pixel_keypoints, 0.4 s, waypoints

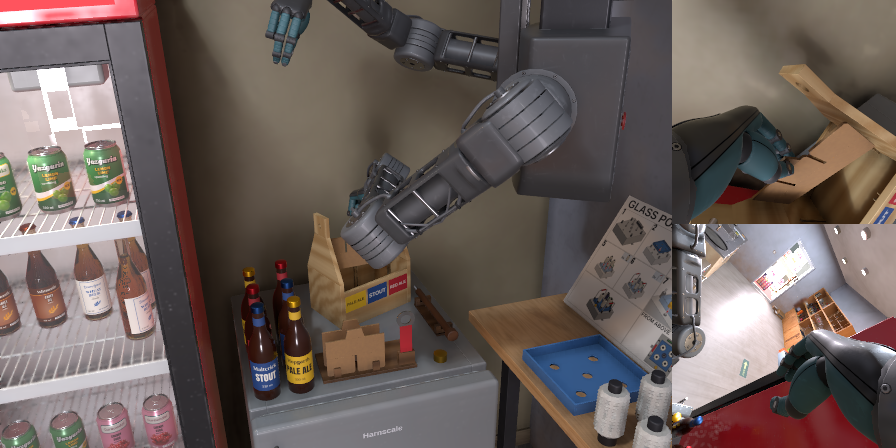R -97 -310 1113, -29 93 22, -8 20 -98, 30, tips 15 24 124, 23 69 125, 7 70 125, -10 40 66. L 63 12 1554, -23 90 37, 31 43 -85, 0, tips 15 -39 124, 23 -52 126, 6 -54 125, -10 -43 56. Base. Camera 843, -6 -92 -39

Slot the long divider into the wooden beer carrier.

R465155500450253502445250497t500500500i500500500m500500500r500500500 L534444508525511503521507502t503485495i498510496m499506497r500500500 B500500500
